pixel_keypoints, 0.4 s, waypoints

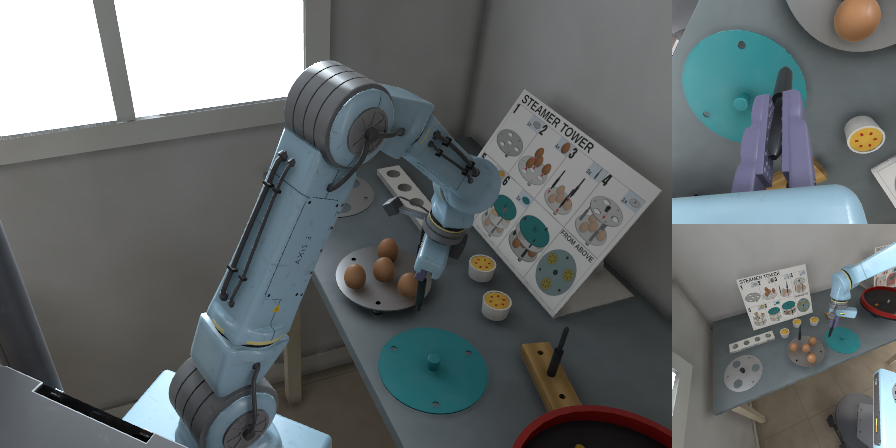R 149 77 1086, -26 72 64, 30 -57 77, 7. Base. Camera 862, 2 -80 -60

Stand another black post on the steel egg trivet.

R569480544546558545549548539 B500500500
